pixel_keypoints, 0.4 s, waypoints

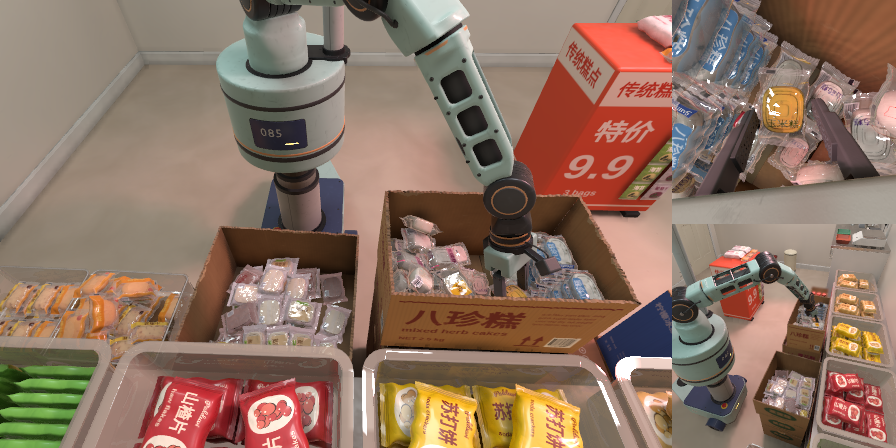R 338 138 675, 27 84 48, -79 47 -39, 56. Camera 1338, -1 -64 -77

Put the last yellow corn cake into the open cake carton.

R682427354697512360667541360
